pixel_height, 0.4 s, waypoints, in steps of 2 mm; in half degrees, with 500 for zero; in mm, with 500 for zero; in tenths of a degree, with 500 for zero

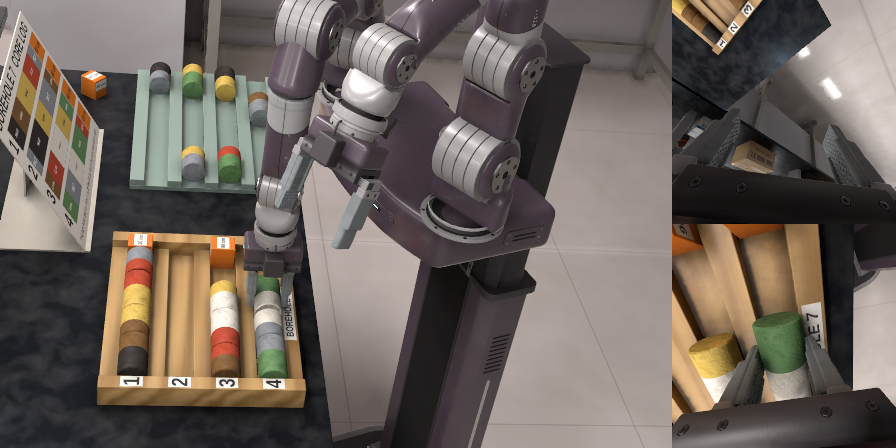R 33 1184 1416, 0 100 0, 100 0 10, 47. L 73 786 1100, -28 92 -27, 70 0 -71, 94. Base. Camera 2080, 7 58 81, 99 -13 0

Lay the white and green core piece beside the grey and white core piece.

R266300445500500500487 L314218647500500500500 B500500500
